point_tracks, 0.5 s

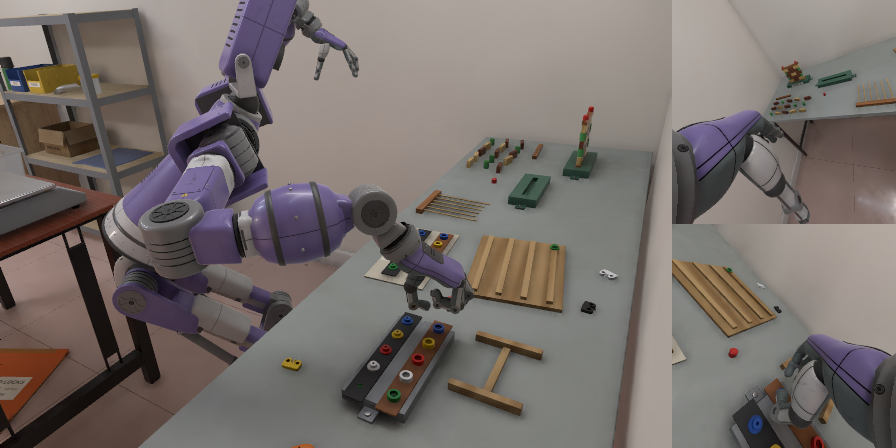R 168 146 811, 6 90 43, 99 0 -13, 12, tips 18 28 107, 17 66 108, 6 43 74, -10 40 66. L 0 -453 1489, 6 90 43, -99 11 -9, 96, tips 15 12 123, 21 -106 124, 4 -106 125, -13 -107 122. Camera 541, -6 -90 -43
0: (439.2, 247.7, 0.760)
1: (426.9, 311.3, 0.813)
2: (446.5, 311.8, 0.809)
3: (0.018, 0.028, 0.107)
4: (0.017, 0.066, 0.108)
5: (0.006, 0.043, 0.074)
6: (-0.010, 0.040, 0.066)
10: (332.4, 31.5, 1.437)
11: (316.0, 75.4, 1.483)
12: (353.8, 72.1, 1.494)
13: (0.015, 0.012, 0.123)
14: (0.021, -0.106, 0.124)
15: (0.004, -0.106, 0.125)
16: (-0.013, -0.107, 0.122)

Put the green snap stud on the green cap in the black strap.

0: (487.6, 221.7, 0.830)
1: (473.7, 281.8, 0.884)
2: (491.8, 282.1, 0.879)
6: (-0.010, 0.040, 0.065)
